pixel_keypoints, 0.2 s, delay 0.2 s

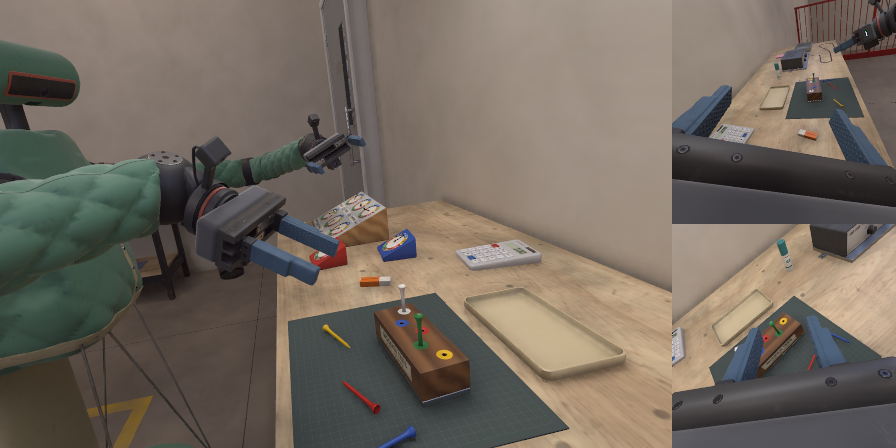R -20 38 406, 90 39 -18, -35 41 -84, 50. L 11 -162 868, 36 26 -90, -81 57 -15, 110. Camera 1163, -13 -96 -25

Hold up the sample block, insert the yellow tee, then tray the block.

R405478580496530552473564591 L487390501481419501525375501
